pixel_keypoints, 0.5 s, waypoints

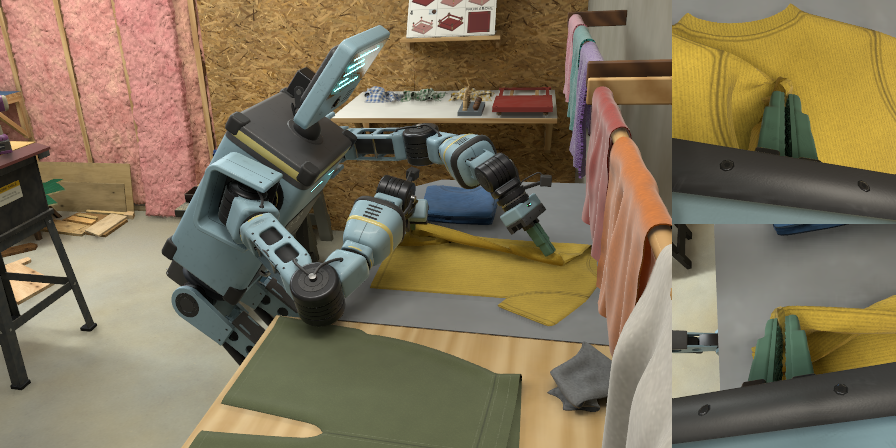R 182 2 1601, 25 33 91, 96 4 -28, 5. L 475 57 1449, 55 83 -8, -61 34 -71, 2. Base. Camera 1512, -7 -92 -38

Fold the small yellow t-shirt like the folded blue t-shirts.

R565472519567487521580488520 L680467510707536508712529512
